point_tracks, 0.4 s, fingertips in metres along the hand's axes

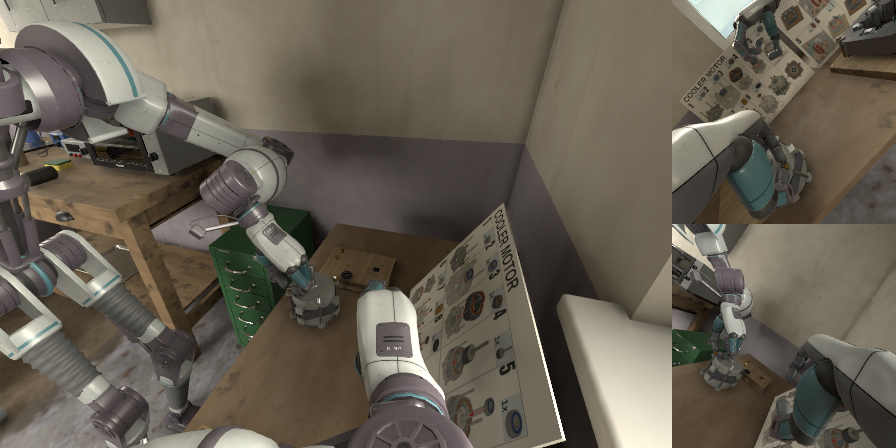R 62 163 439, 11 42 90, 7 -91 42, 19, tips 24 31 133, 25 86 135, 8 54 93. L -97 141 671, 12 78 62, -84 -24 48, 3, tips 24 -41 133, 27 -75 135, 8 -54 93. Base. Camera 535, -4 -86 -51
0: (380.2, 326.8, 0.331)
1: (377.7, 351.1, 0.431)
2: (378.1, 322.3, 0.447)
3 thumb: (0.024, 0.031, 0.133)
4 index: (0.025, 0.086, 0.135)
5 middle: (0.008, 0.054, 0.093)
10: (277.8, 247.4, 0.597)
11: (286.8, 285.5, 0.677)
12: (294.9, 289.1, 0.666)
13 thumb: (0.024, -0.041, 0.133)
14 index: (0.027, -0.075, 0.135)
15 middle: (0.008, -0.054, 0.093)
base: (0.000, 0.000, 0.000)

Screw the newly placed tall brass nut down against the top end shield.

0: (380.4, 327.9, 0.330)
1: (377.8, 351.9, 0.430)
2: (378.2, 323.0, 0.446)
3 thumb: (0.024, 0.030, 0.133)
5 middle: (0.008, 0.055, 0.093)
10: (277.5, 247.7, 0.595)
11: (286.2, 285.4, 0.675)
12: (295.0, 288.2, 0.666)
15 middle: (0.009, -0.054, 0.092)
base: (0.000, 0.000, 0.001)
